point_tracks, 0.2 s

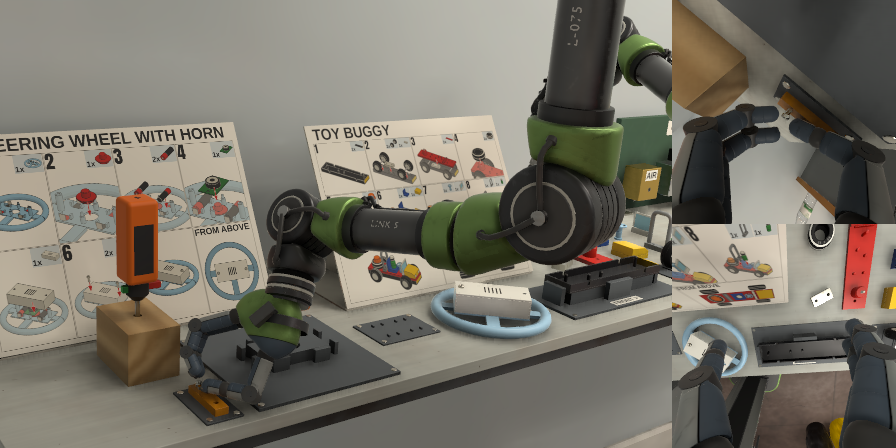R 383 -88 1552, -15 91 39, 81 -11 58, 126, tips 0 -75 146, 12 74 147, -12 74 147. L -169 192 1090, -77 63 -5, 60 70 -38, 9, tips 0 14 129, 12 -14 131, -12 -10 129. Base. Camera 524, 7 -96 -28
0: (575.0, 105.2, 1.505)
1: (528.0, 175.3, 1.510)
2: (584.5, 168.5, 1.595)
3: (0.000, -0.075, 0.146)
4: (0.012, 0.074, 0.147)
5: (-0.012, 0.074, 0.147)
10: (272.4, 318.4, 1.096)
11: (202.0, 390.7, 1.085)
12: (189.2, 372.5, 1.096)
13: (0.000, 0.014, 0.129)
14: (0.012, -0.014, 0.131)
15: (-0.012, -0.010, 0.129)
base: (0.000, 0.000, 0.000)

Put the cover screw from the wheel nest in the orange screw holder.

0: (575.2, 105.2, 1.505)
1: (528.2, 175.3, 1.510)
2: (584.5, 168.5, 1.595)
10: (272.4, 318.4, 1.096)
11: (202.7, 391.8, 1.084)
12: (188.5, 371.5, 1.096)
14: (0.012, -0.014, 0.130)
15: (-0.012, -0.013, 0.130)
